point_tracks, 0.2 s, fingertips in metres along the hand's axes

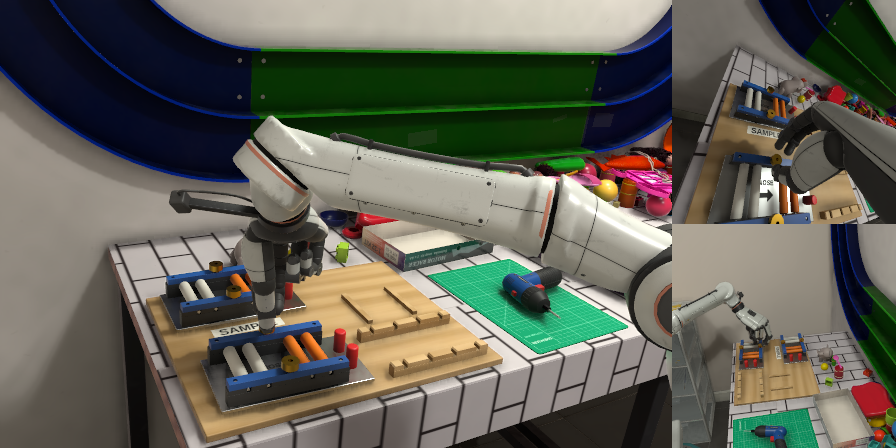R -98 122 890, -6 93 37, -3 -37 93, 27, tips 19 43 176, 34 90 178, 9 91 178, -14 57 84, -31 59 76. Camera 539, 7 -93 -37
0: (267.5, 231.2, 0.845)
1: (264.7, 317.6, 0.868)
2: (267.1, 301.0, 0.911)
3 thumb: (0.019, 0.043, 0.176)
4 index: (0.034, 0.090, 0.178)
5 middle: (0.009, 0.091, 0.178)
6 ring: (-0.014, 0.057, 0.084)
7 little: (-0.031, 0.059, 0.076)

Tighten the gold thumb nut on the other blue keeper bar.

0: (267.4, 231.6, 0.845)
1: (264.6, 318.3, 0.867)
2: (267.1, 301.1, 0.912)
3 thumb: (0.020, 0.042, 0.176)
4 index: (0.034, 0.092, 0.178)
5 middle: (0.009, 0.092, 0.178)
6 ring: (-0.014, 0.057, 0.088)
7 little: (-0.031, 0.056, 0.082)
